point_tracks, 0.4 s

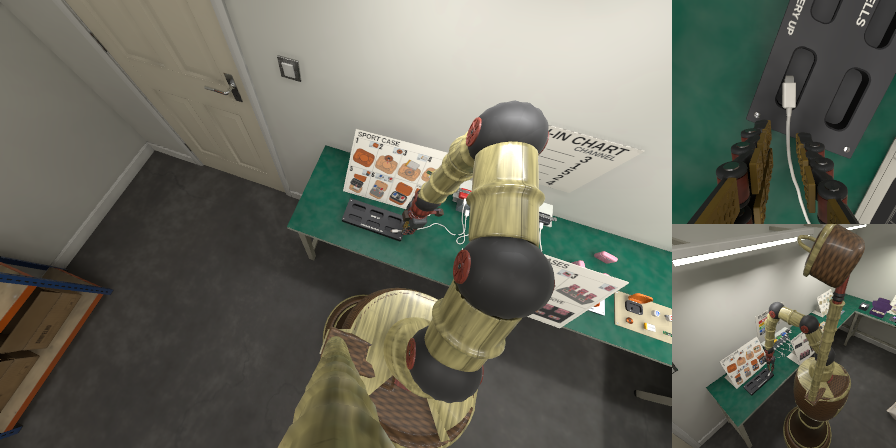R 300 19 1086, 1 36 93, -7 -93 36, 21. Base. Camera 1090, 0 -36 -93
0: (413.2, 216.7, 0.974)
1: (406.1, 232.0, 1.079)
2: (404.5, 223.0, 1.093)
base: (0.000, 0.000, 0.000)

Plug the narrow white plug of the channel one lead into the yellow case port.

0: (411.0, 218.3, 1.001)
1: (404.0, 233.2, 1.105)
2: (402.7, 224.4, 1.120)
